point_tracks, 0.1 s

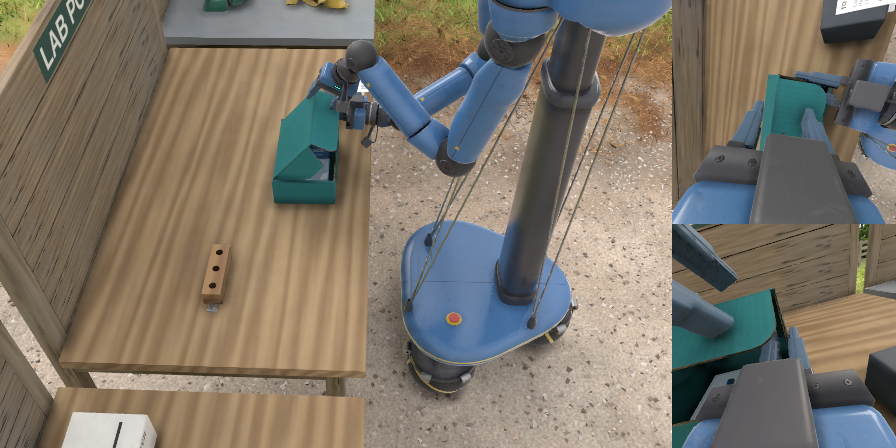R -40 -313 1908, -99 -12 6, 13 -70 70, 16. L -35 -326 1819, -42 27 86, 88 36 31, 56. Base. Camera 1346, -2 -67 -75
0: (364.2, 112.2, 1.901)
1: (319.3, 111.5, 1.896)
2: (321.2, 103.6, 1.921)
10: (341.3, 75.9, 1.715)
11: (334.2, 103.2, 1.831)
12: (308.3, 90.9, 1.807)
base: (0.000, 0.000, 0.000)

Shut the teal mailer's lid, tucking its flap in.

0: (372.3, 112.8, 1.899)
1: (327.4, 112.4, 1.894)
2: (329.2, 104.5, 1.919)
10: (341.1, 76.7, 1.716)
11: (333.9, 103.8, 1.832)
12: (308.0, 91.6, 1.808)
